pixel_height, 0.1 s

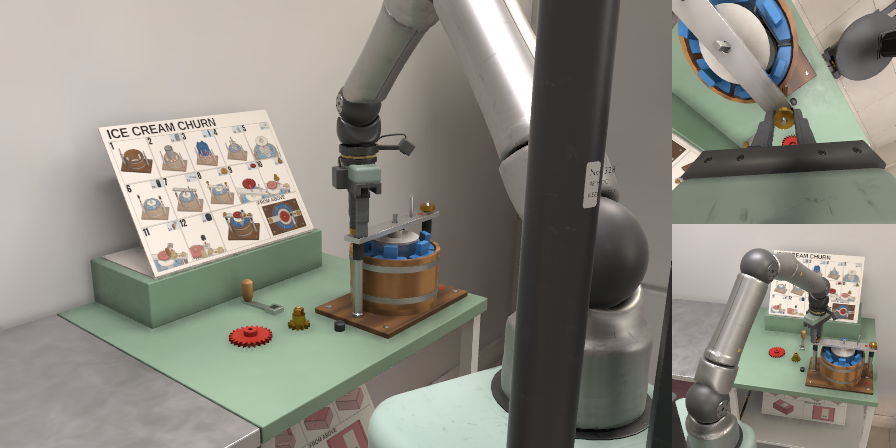R 39 329 1142, 0 100 0, 28 0 -96, 27. Base. Camera 512, 0 27 96, 100 1 0

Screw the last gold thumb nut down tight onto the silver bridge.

R357227183500553500487 B500500500
